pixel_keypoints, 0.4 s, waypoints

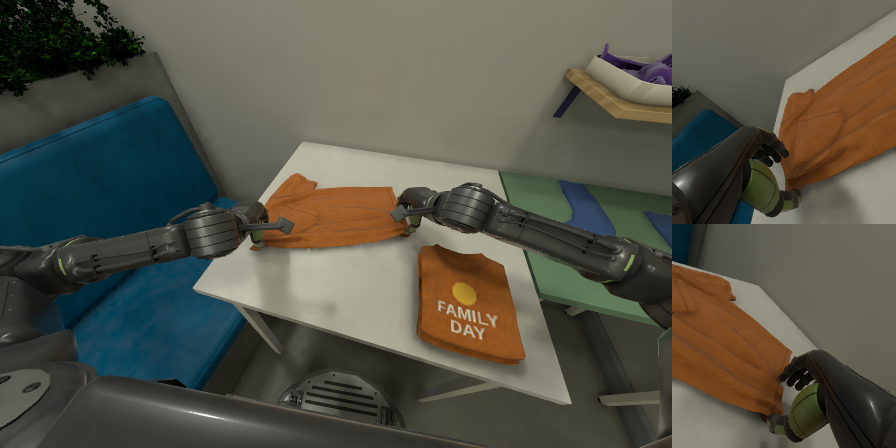R 180 -12 586, -3 51 86, -11 -86 50, 47, tips 15 15 124, 21 78 126, 4 78 125, -12 79 122, -28 80 110. L -182 23 557, -1 51 86, 11 85 -51, 47, tips 15 -16 125, 21 -77 125, 4 -78 125, -12 -78 122, -28 -80 109. Base. Head 9 49. Camera 491, 0 -66 -75

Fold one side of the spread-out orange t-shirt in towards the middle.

R599392429583467434575436441t501499500i500500500m500500500r500500500l500500500 L399412434417485443419456442t500500500i500500500m500500500r500500500l500500500 B500500500 E500500
